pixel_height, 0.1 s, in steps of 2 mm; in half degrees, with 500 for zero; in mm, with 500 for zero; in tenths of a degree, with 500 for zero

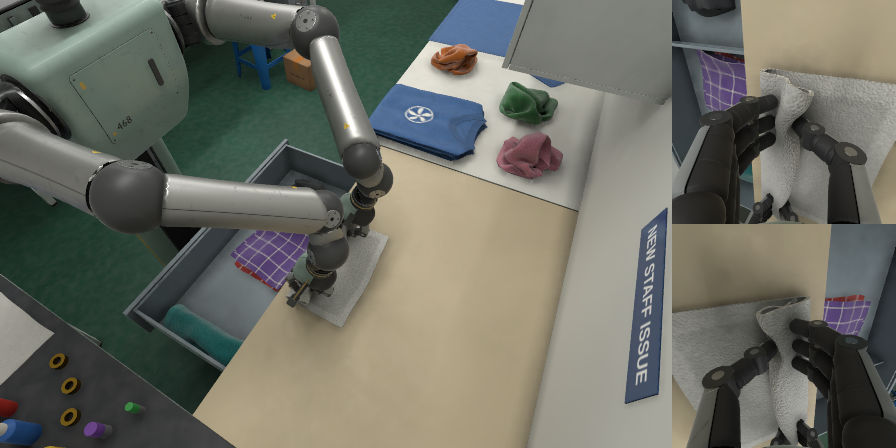R -100 776 384, -26 95 17, -83 -31 46, 15, tips 0 -16 145, 23 15 147, 0 16 147, -23 15 147. L -11 773 544, -29 95 14, 83 32 -46, 16, tips 0 17 145, 23 -15 147, 0 -16 147, -23 -15 147. Base. Camera 1592, -4 81 59, 100 4 0

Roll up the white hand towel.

R309284408495500491504t500496501i500505500m500500499r500505501 L345228409495500492503t500502500i500498499m500499499r500499499 B500500500
